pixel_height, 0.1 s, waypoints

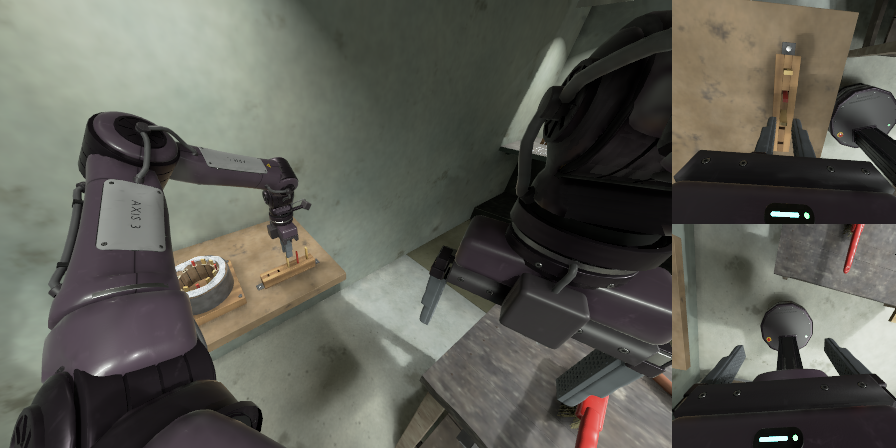R 152 223 114, 0 100 0, 79 0 -61, 110. L -161 495 555, 0 100 0, 56 0 -83, 21. Base. Camera 600, 0 57 82, 100 0 0

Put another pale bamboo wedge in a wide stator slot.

R490342377500500500500 L287254087500500500500 B500500500
